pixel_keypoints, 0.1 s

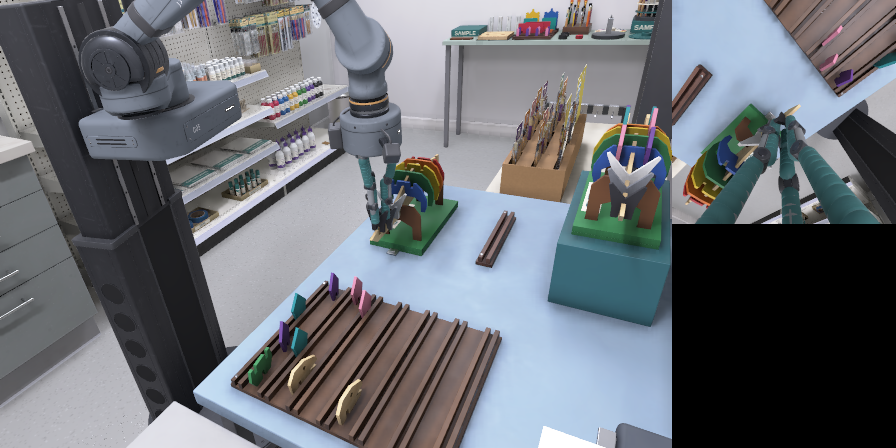R 79 -20 865, 12 83 55, -51 53 -68, 11. Base. Camera 1342, -9 -86 -49

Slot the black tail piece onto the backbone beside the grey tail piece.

R536397501544479499539488508 B500500500
